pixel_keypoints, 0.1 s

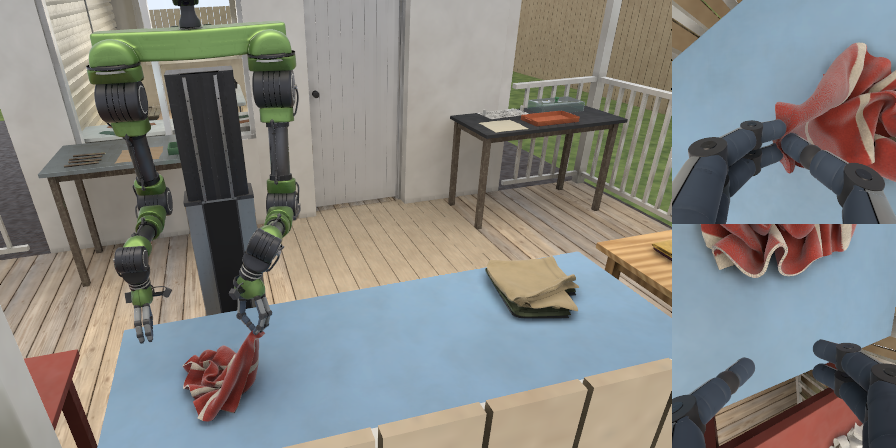R -551 325 1416, 15 99 -4, 20 -7 -98, 50, tips 0 -34 146, 12 33 147, -12 32 147. L -219 286 1323, 15 99 4, -88 11 46, 0, tips 0 7 142, 12 -7 144, -12 -7 144. Base. Camera 1857, -4 -89 -45

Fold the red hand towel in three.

R307603500314661503310666497t500500500i500500500m500500500 L411571492414637483421636478t500483490i500514493m500514493 B500500500
